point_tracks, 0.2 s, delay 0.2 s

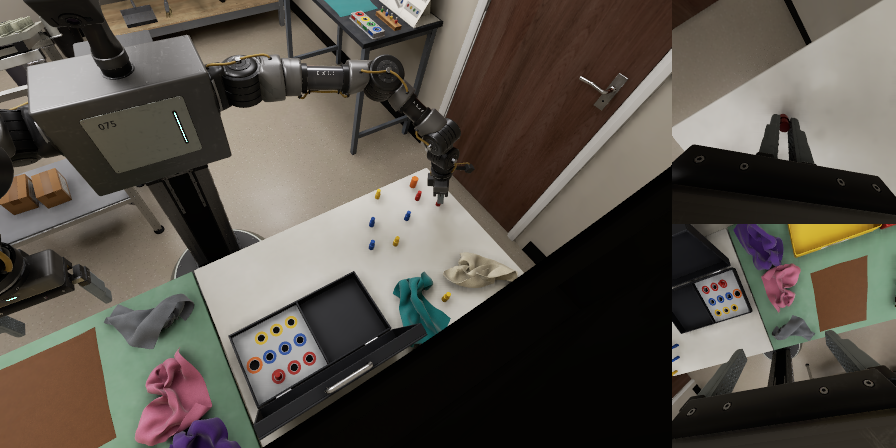R -417 132 526, -5 54 84, -89 35 -28, 110. L 370 -91 1220, 21 58 79, -22 81 -54, 13. Base. Camera 1835, 5 -54 -84
0: (0.6, 277.5, 0.425)
1: (106.8, 292.5, 0.544)
2: (11.6, 328.7, 0.508)
10: (440.9, 173.6, 1.126)
11: (439.4, 200.7, 1.212)
12: (440.0, 193.5, 1.229)
base: (0.000, 0.000, 0.000)

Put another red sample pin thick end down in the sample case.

10: (443.3, 168.1, 1.105)
11: (441.7, 195.7, 1.191)
12: (442.2, 189.2, 1.207)
